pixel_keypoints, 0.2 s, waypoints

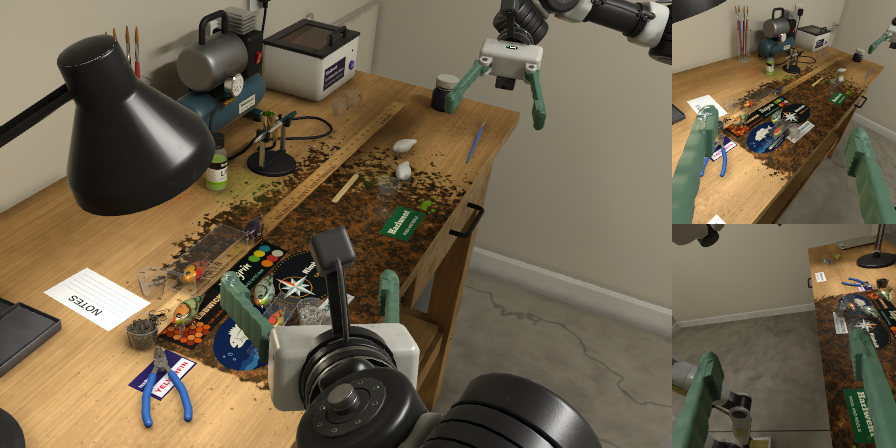R 248 -177 1174, -32 70 -63, -95 -21 24, 124. L -21 59 655, -18 -28 94, 98 0 19, 124. Camera 671, 9 -84 -54

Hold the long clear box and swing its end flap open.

R668281509700360510609335509 L498723520551625516392628516
